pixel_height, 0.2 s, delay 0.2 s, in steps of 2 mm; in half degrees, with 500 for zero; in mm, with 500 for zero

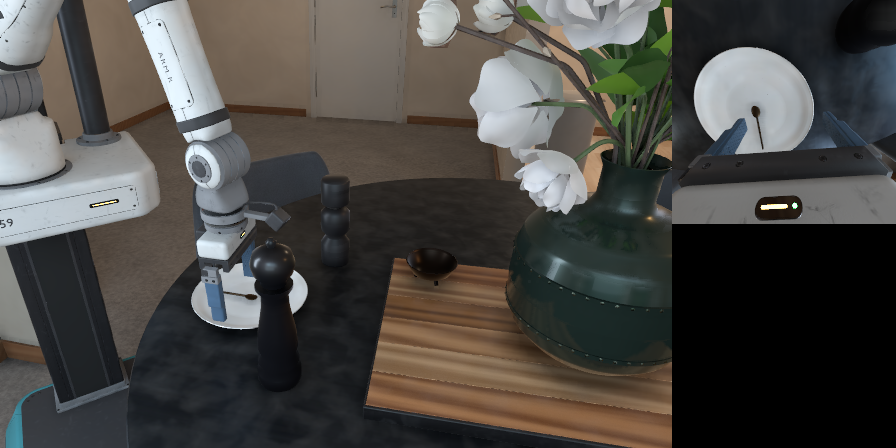R -162 459 663, 1 100 3, -23 3 -97, 110. Camera 1295, 0 46 89, 100 0 0

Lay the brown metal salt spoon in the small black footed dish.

R237303404500500500500
